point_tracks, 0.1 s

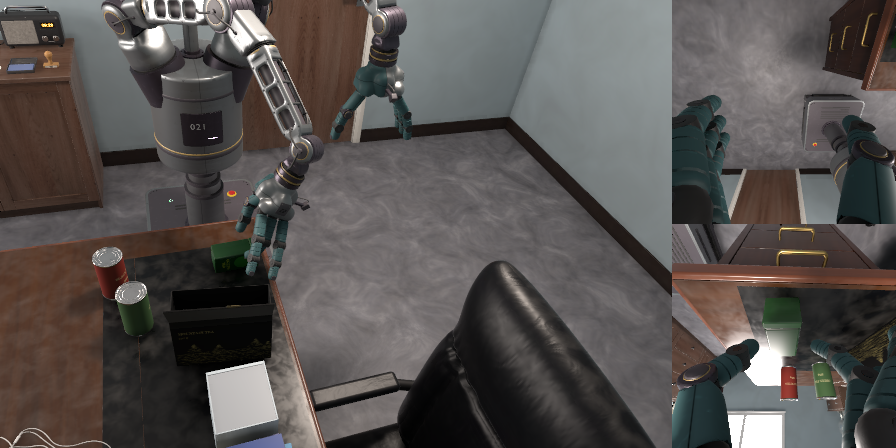R -274 43 1586, -56 72 42, 34 66 -68, 91, tips 0 -59 232, 37 164 206, 0 60 234, -37 164 206. L 112 -306 1683, -11 74 67, -95 13 -29, 202, tips 0 120 232, 37 -117 235, 0 -117 235, -37 -117 235. Camera 1975, 10 -74 -66
0: (265.0, 208.4, 1.536)
1: (241.4, 225.1, 1.624)
2: (249.4, 249.6, 1.549)
3: (0.000, -0.059, 0.232)
4: (0.037, 0.164, 0.206)
5: (0.000, 0.060, 0.234)
6: (-0.037, 0.164, 0.206)
10: (375.4, 94.9, 1.603)
11: (337.2, 131.0, 1.650)
12: (400.8, 125.9, 1.715)
13: (0.000, 0.120, 0.232)
14: (0.037, -0.117, 0.235)
15: (0.000, -0.117, 0.235)
16: (-0.037, -0.117, 0.235)

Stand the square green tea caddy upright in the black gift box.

0: (260.9, 216.6, 1.554)
1: (238.0, 233.0, 1.641)
2: (245.9, 257.4, 1.567)
5: (0.000, 0.061, 0.234)
10: (375.4, 94.9, 1.603)
11: (337.2, 131.0, 1.650)
12: (400.8, 125.8, 1.715)
14: (0.037, -0.117, 0.234)
15: (0.000, -0.117, 0.234)
16: (-0.037, -0.117, 0.234)
